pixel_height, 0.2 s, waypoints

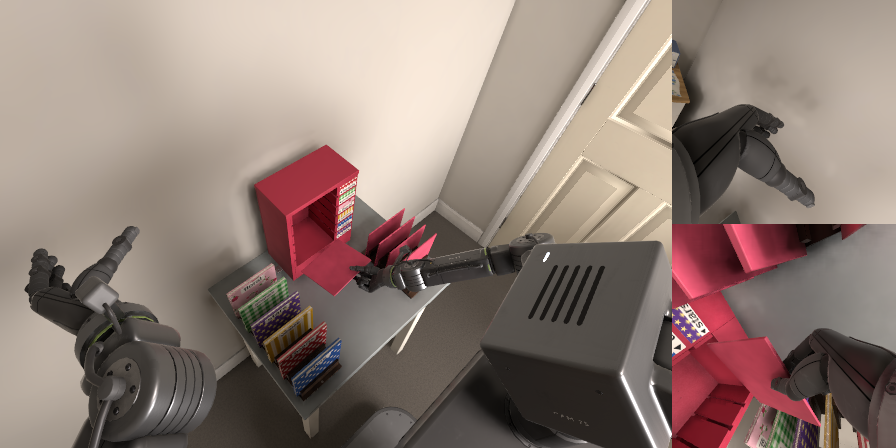R 88 970 560, -94 2 33, 2 100 -1, 0, tips 12 30 104, 17 42 105, 3 41 104, -8 33 51, -17 32 46. L -259 344 221, -19 12 97, 95 -21 22, 81, tips 13 10 103, 18 -89 104, 3 -89 105, -11 -90 102, -24 -88 86. Base. Camera 1076, 3 80 60, 100 -4 0

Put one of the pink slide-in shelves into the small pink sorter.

R352269107501500501501t503520492i500489495m501494496r500500500l500500500 L086246732 B500500500
